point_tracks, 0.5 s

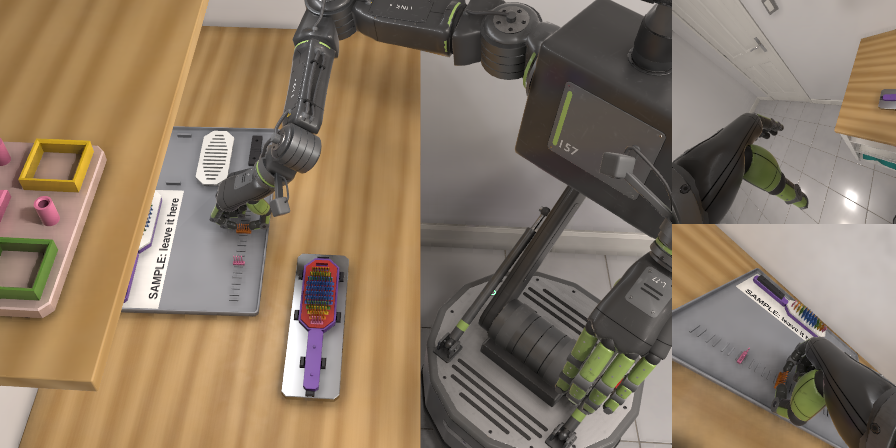R -167 8 1356, 1 62 79, -100 -3 3, 9, tips 17 29 107, 18 63 108, 6 43 70, -10 41 62, -21 39 56. L 286 139 820, 1 61 79, 70 -57 43, 96, tips 15 12 123, 21 -106 124, 4 -106 125, -13 -107 122, -28 -104 102. Base. Camera 1087, -1 -61 -79
0: (234.6, 183.4, 1.262)
1: (250.2, 227.6, 1.356)
2: (234.0, 227.1, 1.357)
3: (0.017, 0.029, 0.107)
4: (0.018, 0.063, 0.108)
5: (0.006, 0.043, 0.070)
6: (-0.010, 0.041, 0.062)
7: (-0.021, 0.039, 0.056)
10: (631.0, 291.6, 0.725)
11: (626.8, 318.1, 0.844)
12: (567.8, 386.7, 0.795)
13: (0.015, 0.012, 0.123)
14: (0.021, -0.106, 0.124)
15: (0.004, -0.106, 0.125)
16: (-0.013, -0.107, 0.122)
17: (-0.028, -0.104, 0.102)
base: (0.000, 0.000, 0.000)

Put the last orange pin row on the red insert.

0: (252.2, 171.6, 1.200)
1: (266.6, 218.7, 1.295)
2: (251.0, 218.2, 1.295)
3: (0.017, 0.030, 0.106)
4: (0.019, 0.060, 0.107)
10: (631.0, 291.5, 0.725)
11: (626.7, 317.9, 0.844)
12: (567.7, 386.5, 0.795)
